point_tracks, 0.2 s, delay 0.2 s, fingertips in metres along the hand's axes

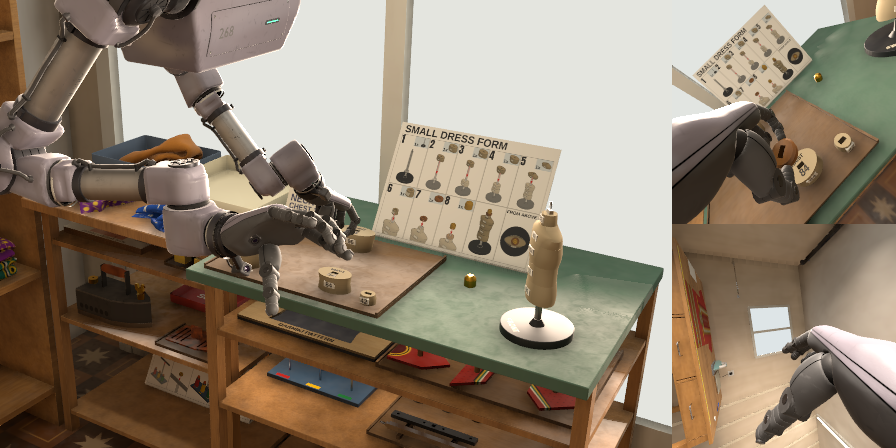R -38 68 1139, 41 62 -67, 76 -64 -13, 96, tips 15 -12 123, 26 105 124, 5 106 125, -16 106 122, -40 102 103. L -4 36 1928, -2 93 38, -71 25 -66, 21, tips 15 -22 108, 23 -71 109, 5 -45 63, -12 -43 56, -28 -40 50. Base. Camera 896, 2 -93 -38
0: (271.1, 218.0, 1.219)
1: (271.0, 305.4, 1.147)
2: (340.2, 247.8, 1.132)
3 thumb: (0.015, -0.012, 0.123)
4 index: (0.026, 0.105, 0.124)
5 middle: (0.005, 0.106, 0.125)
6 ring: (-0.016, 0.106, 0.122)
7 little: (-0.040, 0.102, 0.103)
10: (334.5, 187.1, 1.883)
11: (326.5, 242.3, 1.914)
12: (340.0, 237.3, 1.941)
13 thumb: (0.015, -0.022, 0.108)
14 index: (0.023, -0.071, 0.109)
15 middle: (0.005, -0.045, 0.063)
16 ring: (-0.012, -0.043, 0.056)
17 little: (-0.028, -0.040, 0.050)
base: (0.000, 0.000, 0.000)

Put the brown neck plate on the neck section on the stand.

0: (271.4, 217.8, 1.219)
1: (271.0, 305.3, 1.147)
2: (340.4, 247.9, 1.131)
10: (381.3, 166.0, 1.835)
11: (373.7, 221.4, 1.875)
12: (384.5, 219.5, 1.886)
13 thumb: (0.016, -0.028, 0.107)
14 index: (0.023, -0.066, 0.107)
16 ring: (-0.012, -0.044, 0.056)
17 little: (-0.027, -0.040, 0.051)
